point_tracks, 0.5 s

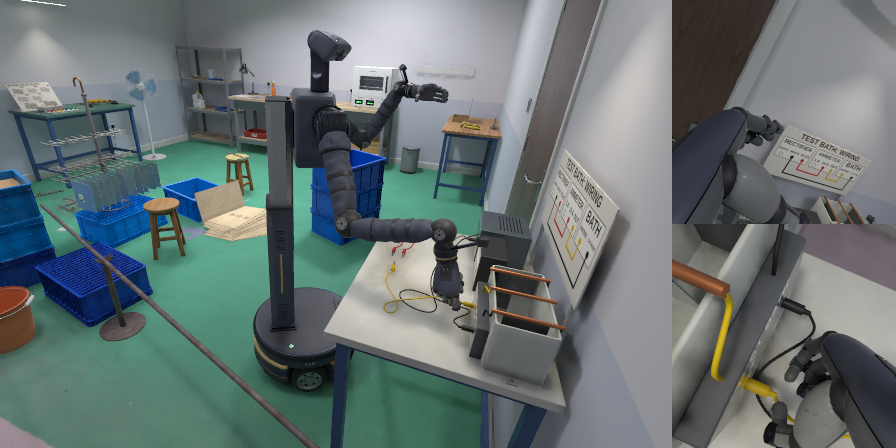R 367 222 1031, 46 61 65, -31 79 -53, 12, tips 18 27 107, 17 67 108, 6 43 72, -10 41 63, -22 39 57. L 397 -531 1450, -2 66 -75, -97 17 18, 96, tips 15 12 123, 21 -106 124, 4 -106 125, -13 -107 122, -28 -104 102. Base. Camera 699, 4 -90 -44
0: (449.0, 277.0, 0.953)
1: (459.6, 292.8, 1.039)
2: (458.3, 302.7, 1.022)
3: (0.018, 0.027, 0.107)
4: (0.017, 0.067, 0.108)
5: (0.006, 0.043, 0.072)
6: (-0.010, 0.041, 0.063)
7: (-0.022, 0.039, 0.057)
10: (425.1, 85.0, 1.540)
11: (416.0, 98.8, 1.460)
12: (444.4, 92.2, 1.439)
13: (0.015, 0.012, 0.123)
14: (0.021, -0.106, 0.124)
15: (0.004, -0.106, 0.125)
16: (-0.013, -0.107, 0.122)
17: (-0.028, -0.104, 0.102)
base: (0.000, 0.000, 0.000)

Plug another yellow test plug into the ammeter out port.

0: (436.1, 265.5, 0.976)
1: (440.2, 281.8, 1.071)
2: (442.1, 290.5, 1.052)
3: (0.018, 0.029, 0.106)
4: (0.018, 0.066, 0.108)
5: (0.006, 0.043, 0.074)
6: (-0.010, 0.041, 0.066)
7: (-0.021, 0.039, 0.059)
10: (425.0, 84.8, 1.540)
11: (415.9, 98.6, 1.461)
12: (444.3, 92.0, 1.440)
